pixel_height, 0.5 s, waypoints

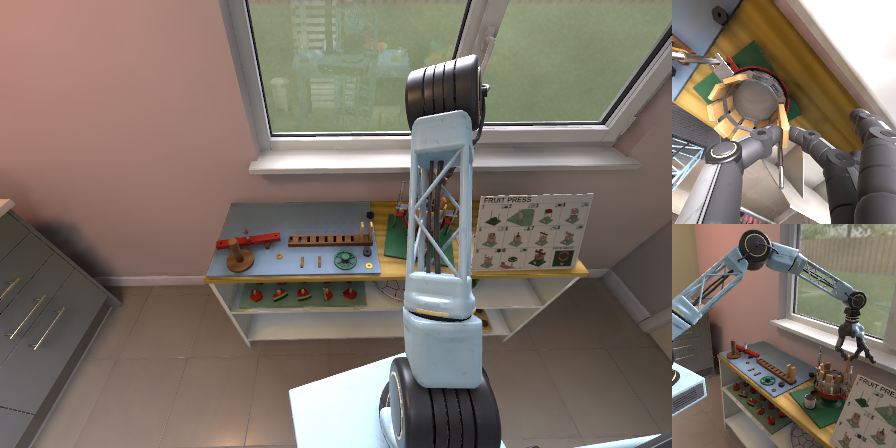R 418 648 859, 4 100 4, 75 -6 66, 4, tips 0 -14 176, 30 94 176, 0 13 178, -30 106 171. Camera 919, 0 72 69, 100 0 0

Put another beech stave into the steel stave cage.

R441183247502498498496t500513494i500500500m500479490r500502499
